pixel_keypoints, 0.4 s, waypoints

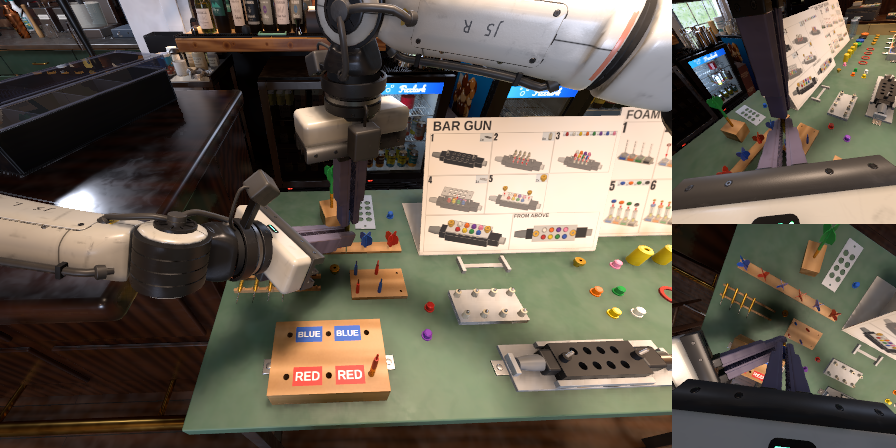R 18 -14 429, 0 72 70, 93 -25 26, 6. L 12 20 455, 64 -4 77, 67 52 -53, 7. Base. Camera 1350, 0 -72 -69

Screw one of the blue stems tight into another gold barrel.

R514380501505481517516489483 L450527500511521504502512496 B500500500
